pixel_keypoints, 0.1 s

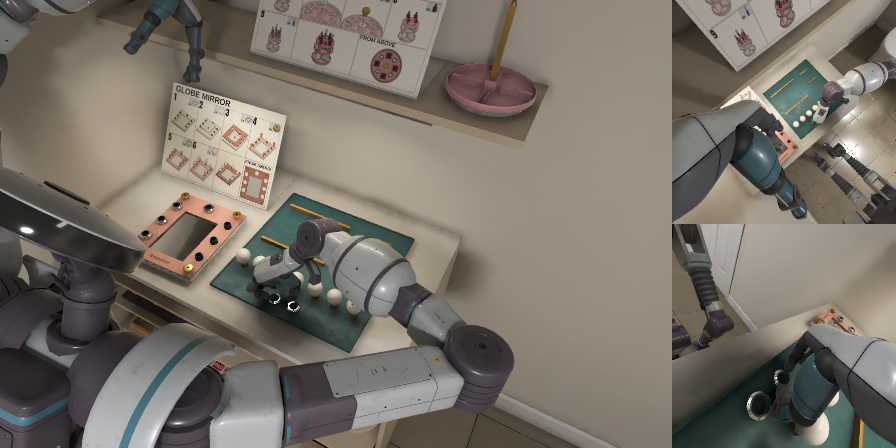R -161 192 1229, -3 71 71, -100 -7 3, 14, tips 25 33 134, 26 80 135, 9 54 88. L -337 -322 922, -30 95 8, -53 -10 -84, 119, tips 21 14 152, 30 -130 154, 6 -130 154. Base. Camera 1017, 3 -71 -70

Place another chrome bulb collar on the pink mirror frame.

R435563499443607499433607499t499500499i500497499m500500496 L346166500 B500500500
